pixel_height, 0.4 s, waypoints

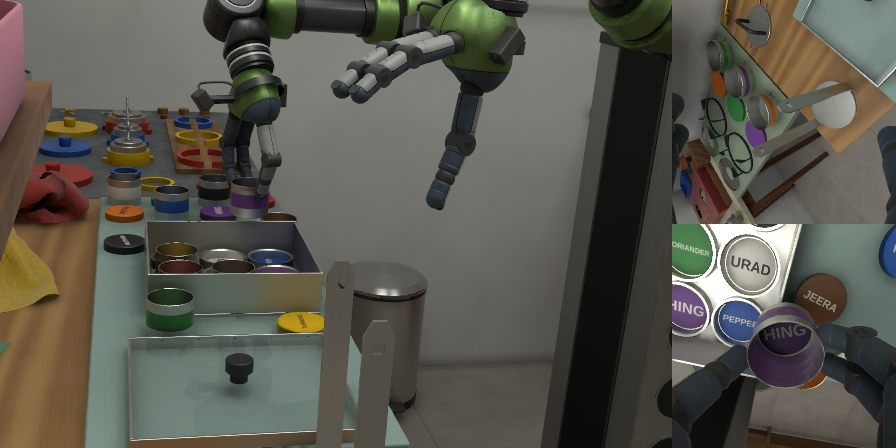R -93 337 1245, 0 100 1, -53 -1 85, 44, tips 0 -31 145, 12 30 146, -12 30 146. L 67 171 791, -54 72 -43, 57 69 44, 126, tips 0 75 145, 12 -74 147, -12 -74 147. Base. Camera 457, 2 30 95, 100 -7 0

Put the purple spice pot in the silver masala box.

R281205118499455499485t500511498i500492499m500492499 L399141286 B500500500
